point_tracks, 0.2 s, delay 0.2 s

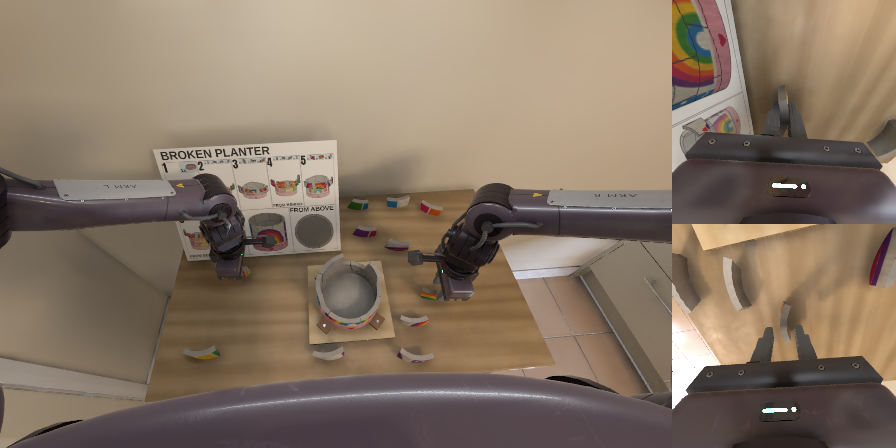R 246 153 670, 3 57 82, 0 -82 57, 30. L -252 123 735, -12 57 81, 4 82 -57, 10. Base. Camera 703, 0 -57 -82
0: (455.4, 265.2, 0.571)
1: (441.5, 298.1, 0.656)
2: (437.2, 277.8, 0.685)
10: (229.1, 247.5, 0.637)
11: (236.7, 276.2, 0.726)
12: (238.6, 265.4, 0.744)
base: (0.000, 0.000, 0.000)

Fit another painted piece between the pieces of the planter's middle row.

0: (455.5, 265.2, 0.571)
1: (441.5, 298.0, 0.656)
2: (437.2, 277.8, 0.684)
10: (219.5, 219.6, 0.554)
11: (230.6, 254.3, 0.645)
12: (230.9, 246.7, 0.656)
